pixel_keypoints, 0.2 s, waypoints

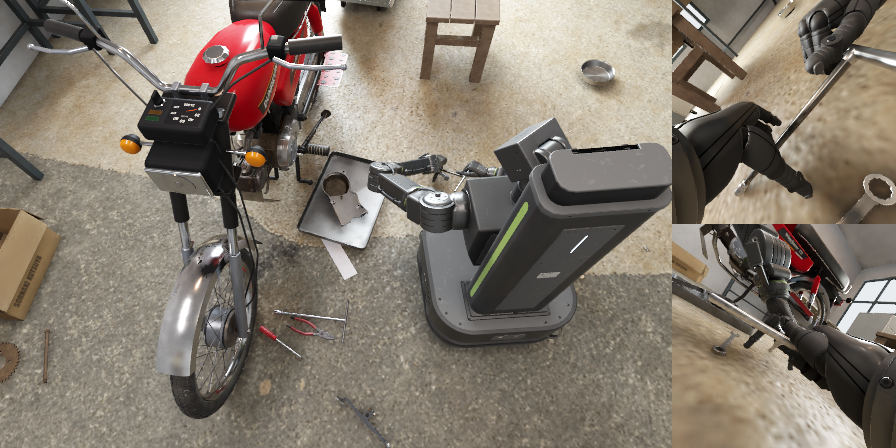R 523 -204 1790, -59 20 78, -66 -67 -32, 0, tips 51 82 67, 20 38 47, 4 37 44, -10 36 39, -25 37 43. L 445 -227 1822, 12 42 90, -55 78 -29, 60, tips 12 10 103, 13 -89 104, 5 -36 59, -8 -34 56, -18 -33 50. Base. Camera 1551, -7 -47 -88

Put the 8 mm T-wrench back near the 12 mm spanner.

R646413499623428499620423499t498501500i500503500m500503499r500502499l500501499 L605396498598429499606412497t500488496i500510499m500499504r500501500l500500500 B500500500
